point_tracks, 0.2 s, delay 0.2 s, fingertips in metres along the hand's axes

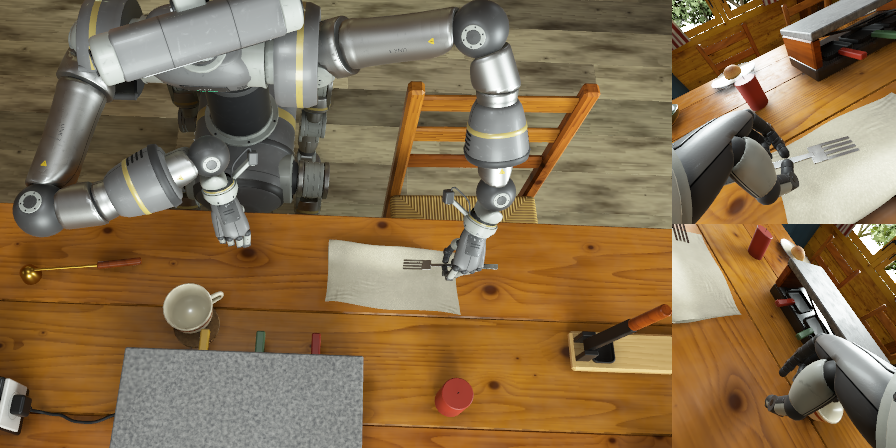R -188 19 1358, -5 33 94, 37 88 -29, 16, tips 13 20 104, 13 59 105, 5 37 62, -8 33 55, -18 34 49. L 221 88 1401, -36 36 86, 7 -91 41, 0, tips 14 -29 91, 16 -44 92, 5 -38 54, -8 -35 49, -18 -34 44. Camera 1384, 2 -41 -91
0: (235.1, 211.6, 1.246)
1: (237.1, 224.8, 1.364)
2: (243.0, 240.8, 1.353)
3 thumb: (0.013, 0.020, 0.104)
4 index: (0.013, 0.059, 0.105)
5 middle: (0.005, 0.037, 0.062)
6 ring: (-0.008, 0.033, 0.055)
7 little: (-0.018, 0.034, 0.049)
10: (474.3, 246.8, 1.297)
11: (443.1, 261.5, 1.405)
12: (443.1, 270.7, 1.397)
13 thumb: (0.014, -0.029, 0.091)
14 index: (0.016, -0.044, 0.092)
15 middle: (0.005, -0.038, 0.054)
16 ring: (-0.008, -0.035, 0.049)
17 little: (-0.018, -0.034, 0.044)

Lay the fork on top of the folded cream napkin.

0: (235.1, 211.4, 1.245)
1: (237.2, 224.6, 1.364)
2: (243.1, 240.7, 1.353)
4 index: (0.012, 0.059, 0.105)
5 middle: (0.005, 0.037, 0.063)
7 little: (-0.018, 0.034, 0.048)
10: (432.6, 249.5, 1.304)
11: (404.5, 263.4, 1.412)
12: (404.1, 272.5, 1.404)
13 thumb: (0.015, -0.033, 0.088)
14 index: (0.017, -0.040, 0.089)
